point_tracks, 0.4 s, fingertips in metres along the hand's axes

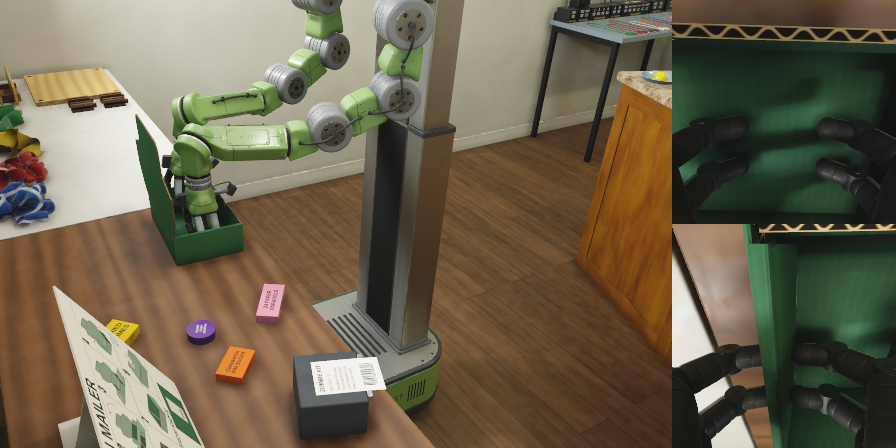R -412 -51 1607, -23 89 40, 46 46 -76, 12, tips 18 -15 128, 18 13 127, -18 11 126, -18 -15 127. L -325 39 1511, -4 87 50, 46 46 -76, 50, tips 19 32 132, 18 -34 132, -18 -36 132, -18 34 132. Base. Camera 800, 3 -87 -50
0: (182.5, 160.6, 1.559)
1: (175.0, 200.9, 1.619)
2: (178.3, 206.2, 1.595)
3 thumb: (0.018, -0.015, 0.128)
4 index: (0.018, 0.013, 0.127)
5 middle: (-0.018, 0.011, 0.126)
6 ring: (-0.018, -0.015, 0.127)
10: (198.7, 195.5, 1.451)
11: (206.3, 246.0, 1.484)
12: (197.9, 232.3, 1.537)
13 thumb: (0.019, 0.032, 0.132)
14 index: (0.018, -0.034, 0.132)
15 middle: (-0.018, -0.036, 0.132)
16 ring: (-0.018, 0.034, 0.132)
base: (0.000, 0.000, 0.000)

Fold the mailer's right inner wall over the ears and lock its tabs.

0: (188.2, 163.9, 1.569)
1: (169.1, 203.2, 1.606)
2: (171.1, 206.6, 1.590)
3 thumb: (0.018, -0.005, 0.122)
4 index: (0.018, -0.001, 0.117)
5 middle: (-0.018, -0.001, 0.119)
6 ring: (-0.018, 0.000, 0.118)
10: (200.5, 201.2, 1.459)
11: (209.6, 252.5, 1.488)
12: (199.6, 236.5, 1.551)
13 thumb: (0.018, 0.034, 0.132)
14 index: (0.018, -0.044, 0.137)
15 middle: (-0.018, -0.035, 0.133)
16 ring: (-0.018, 0.039, 0.135)
